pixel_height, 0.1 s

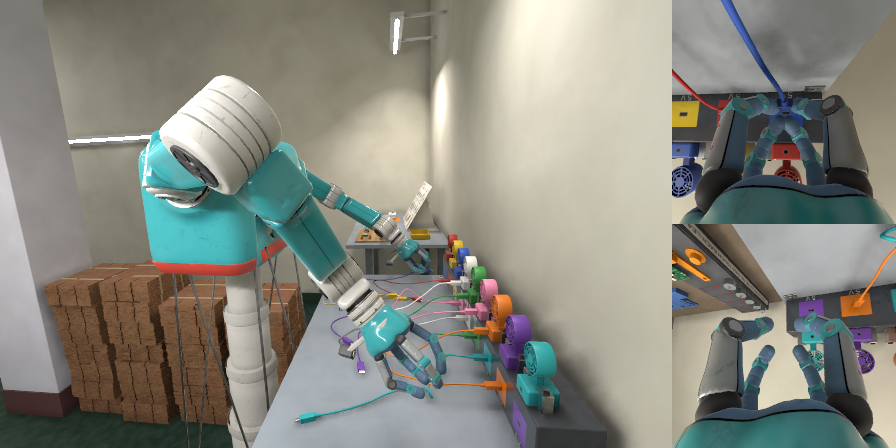R 127 341 471, 64 71 -30, 76 -50 42, 34, tips 0 -24 123, 24 0 123, 0 24 123, -24 0 123. L 313 413 1196, 69 71 -16, -32 50 80, 9, tips 0 18 121, 15 0 120, 0 -5 115, -6 0 116. Base. Camera 465, -1 19 98, 100 5 0

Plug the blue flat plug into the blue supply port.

R427377124500500500499i501500500m500501500r500500499 L433268049493500501491t500476484i467499470m500519483r521500482 B500500500
